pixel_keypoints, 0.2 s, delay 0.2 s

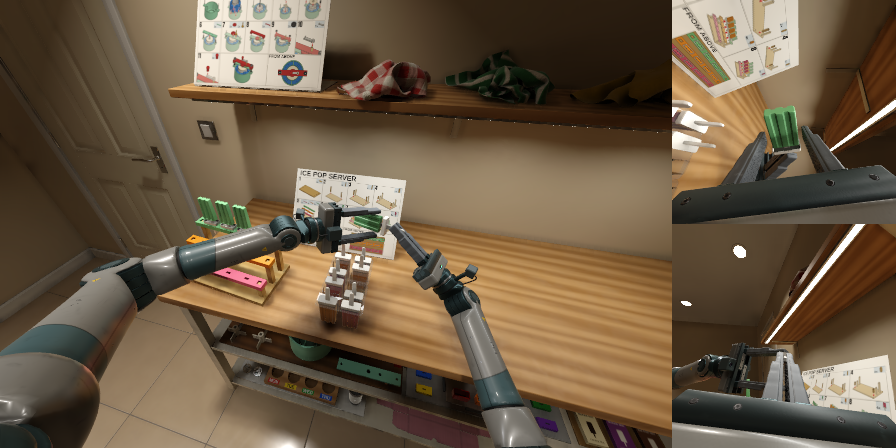R 165 13 711, -64 -76 14, 53 -30 79, 5. L 108 -3 740, 91 -10 41, 9 -91 -41, 64. Base. Head 14 37. Camera 1564, 0 -80 -60

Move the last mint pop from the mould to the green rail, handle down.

R588556499557507503559504494 L501503502539479504536514499 B500500500 E500501
